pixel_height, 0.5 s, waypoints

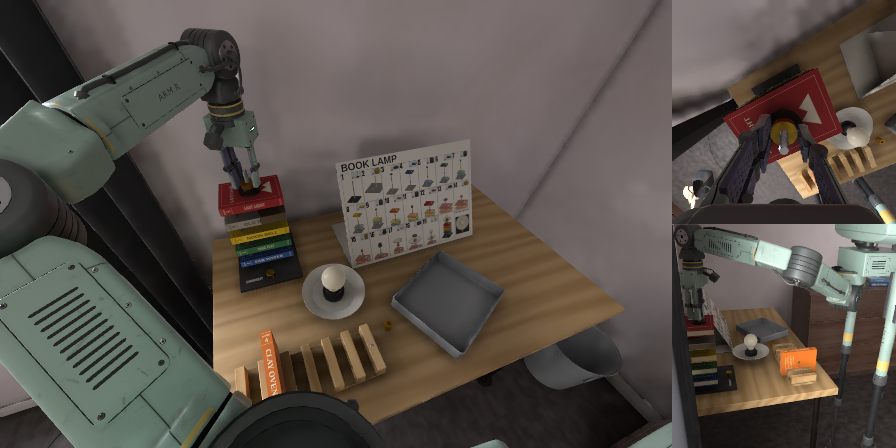R -207 344 508, 0 100 0, 98 0 -18, 32. Base. Head -20 44. Camera 622, 0 70 72, 100 0 0

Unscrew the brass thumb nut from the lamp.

R245178277500371500494 B500500500 E500500
